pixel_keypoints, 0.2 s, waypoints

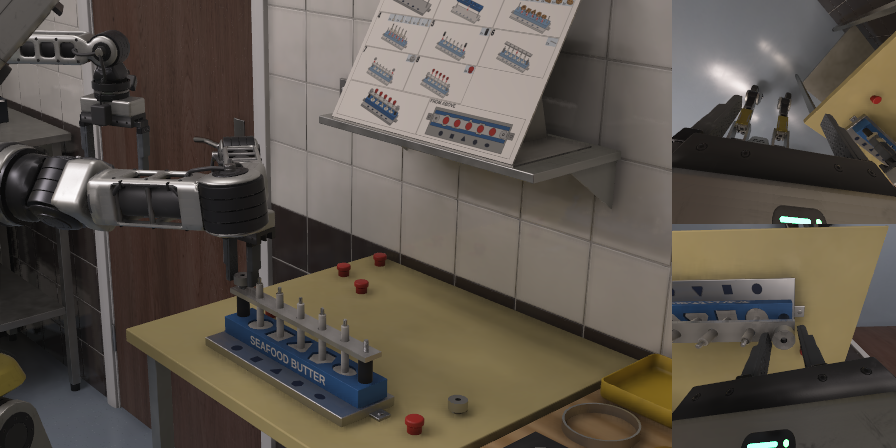R -156 87 1734, 0 95 33, -79 -20 58, 37. L -407 -116 1921, 0 95 32, 91 14 -40, 110. Base. Camera 757, 0 -95 -32

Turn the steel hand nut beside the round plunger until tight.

R404474500412578506401574495
